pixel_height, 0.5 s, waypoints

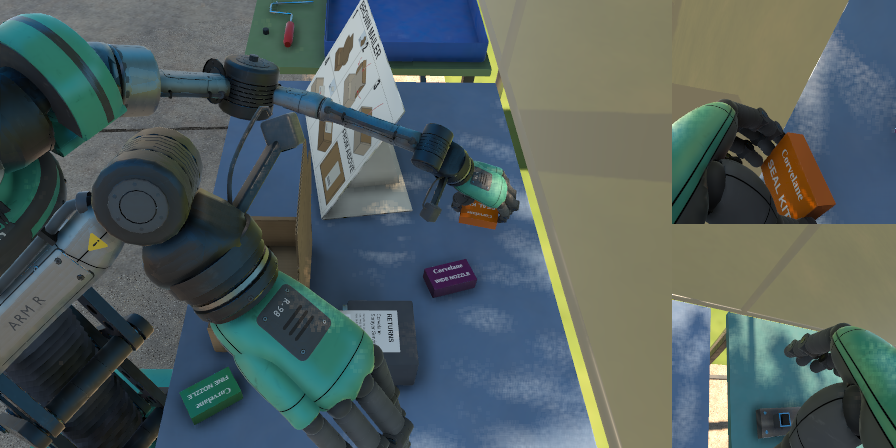R -6 421 185, 1 100 0, 86 -1 -52, 96, tips 15 -12 123, 21 106 124, 4 106 125, -13 107 122, -28 104 102. L 273 797 721, 10 92 37, -96 0 27, 66, tips 15 -8 125, 21 -89 126, 4 -89 125, -12 -84 122, -28 -86 109. Base. Camera 876, 0 76 65, 100 0 0

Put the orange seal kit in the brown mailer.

R328395455 L441199211494505503485t500489500i500506500m500504499r500500500l500500500 B500500500
